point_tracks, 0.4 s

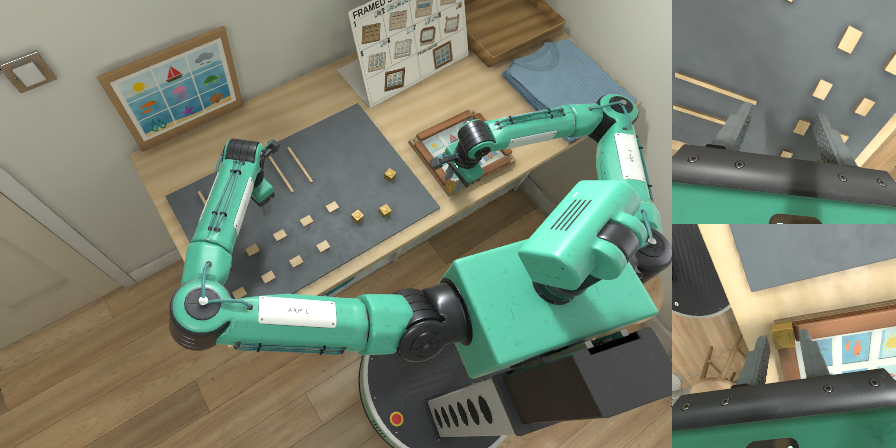R 332 -119 1309, -3 42 91, -49 -80 35, 34. L -203 -58 1188, -2 42 91, 69 66 -29, 70. Base. Camera 1188, 3 -42 -91
0: (464.5, 157.9, 1.200)
1: (457.9, 188.4, 1.299)
2: (446.8, 173.8, 1.318)
10: (249.1, 176.4, 1.080)
11: (267.3, 211.7, 1.175)
12: (244.9, 189.3, 1.202)
base: (0.000, 0.000, 0.000)

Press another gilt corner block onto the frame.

0: (438.5, 161.8, 1.165)
1: (434.2, 193.1, 1.264)
2: (422.2, 177.4, 1.284)
10: (248.8, 176.5, 1.080)
11: (267.0, 211.8, 1.176)
12: (244.6, 189.4, 1.202)
